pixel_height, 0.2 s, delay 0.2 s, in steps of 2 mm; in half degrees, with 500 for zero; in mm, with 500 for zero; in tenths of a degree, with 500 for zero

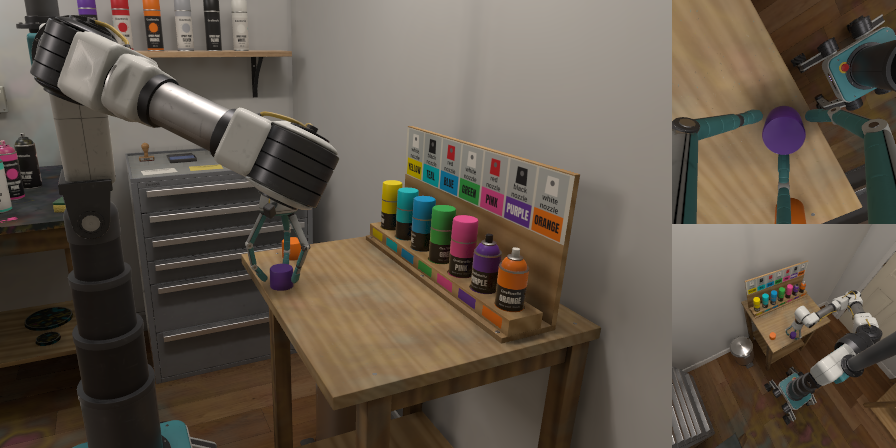R -117 485 1056, 0 100 0, -80 0 61, 61, tips 0 -37 199, 32 19 199, -32 18 199. Base. Camera 1364, 0 33 94, 100 -1 0

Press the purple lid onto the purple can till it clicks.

R280272440500500500473t500509500i491495500m508496500
